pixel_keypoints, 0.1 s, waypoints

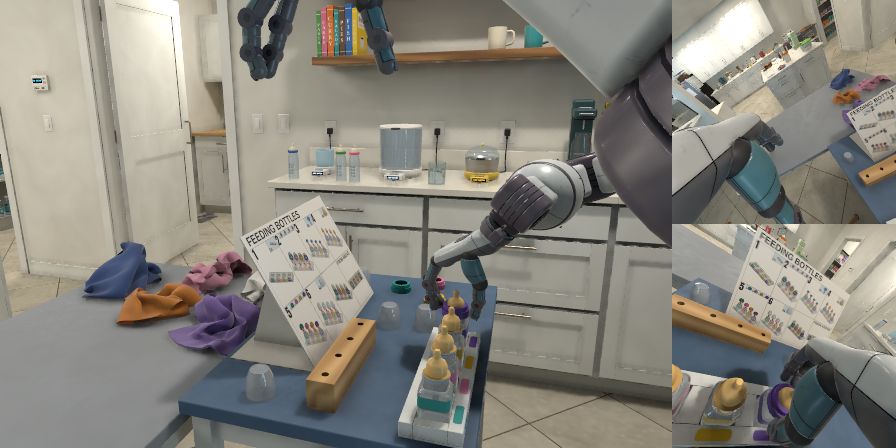R 241 165 1051, 3 96 26, -76 -14 63, 64, tips 22 15 153, 30 99 155, 6 100 155. L -14 -181 574, 2 97 25, 96 5 -28, 119, tips 22 14 152, 30 -130 154, 6 -130 154. Base. Camera 535, -2 -97 -25

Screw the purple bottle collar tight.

R620535501638620517598617483t500502500i500500500m500500500 L484109502549252501431259501 B500500500
